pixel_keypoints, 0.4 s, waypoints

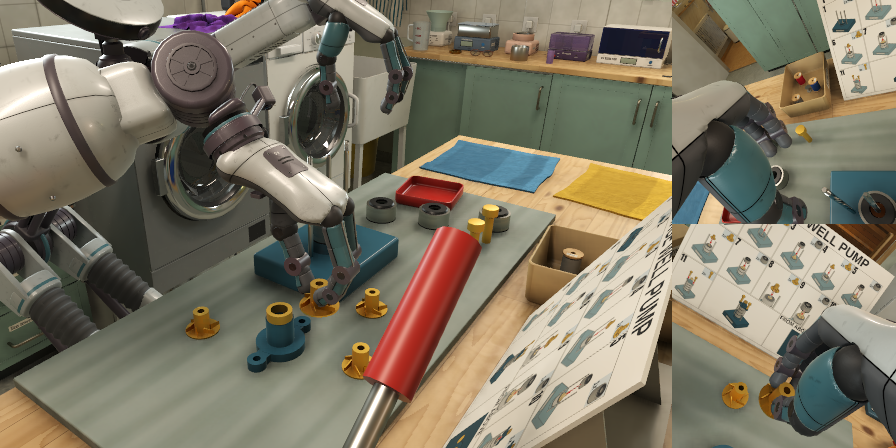R -23 65 620, 7 91 42, 82 18 -54, 8, tips 21 46 152, 34 73 154, 9 75 154. L 38 -194 845, -1 90 44, -99 -6 10, 62, tips 21 -17 153, 33 -99 155, 9 -99 155. Camera 1374, 1 -90 -44

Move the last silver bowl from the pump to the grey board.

R467523483471663480485669487t499520492i498490496m499488494 L511191469485315480534322460t500500500m500500500
